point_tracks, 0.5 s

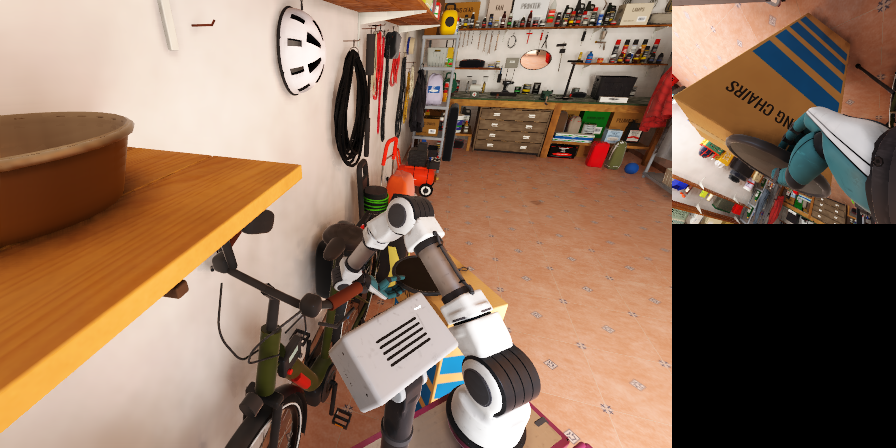R 247 217 1202, 93 -35 10, 25 81 52, 28, tips 15 25 124, 21 69 125, 4 69 125, -12 69 122. Camera 1666, -1 -88 -48
0: (371.7, 293.5, 1.190)
1: (400.5, 276.7, 1.190)
2: (402.4, 286.0, 1.215)
3: (0.015, 0.025, 0.124)
4: (0.021, 0.069, 0.125)
5: (0.004, 0.069, 0.125)
6: (-0.012, 0.069, 0.122)

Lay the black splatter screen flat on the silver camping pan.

0: (371.8, 293.5, 1.190)
1: (400.7, 277.6, 1.192)
2: (402.3, 285.2, 1.213)
3: (0.015, 0.029, 0.124)
4: (0.021, 0.065, 0.125)
5: (0.004, 0.064, 0.125)
6: (-0.012, 0.064, 0.122)
